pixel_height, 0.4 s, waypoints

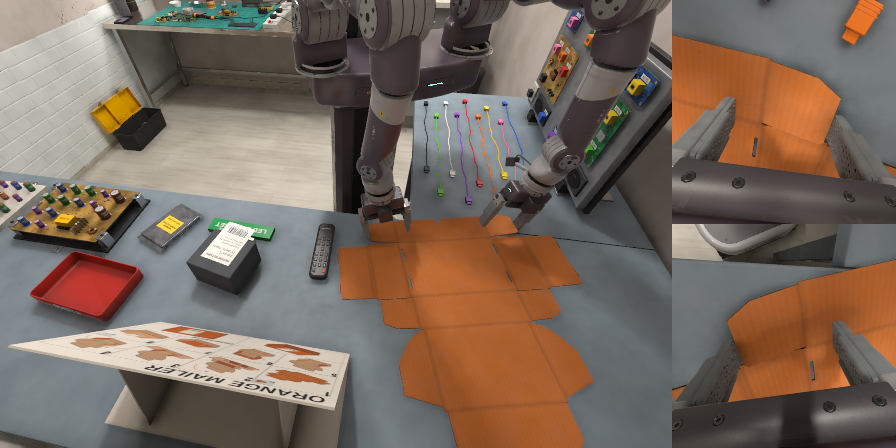R 124 626 537, 21 98 1, 97 -21 7, 94. L 429 626 557, -22 98 -1, 97 22 7, 94. Base. Camera 659, -1 75 66, 100 2 0

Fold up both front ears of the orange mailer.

R389225045500499493499 L499218044500500507499 B500500500
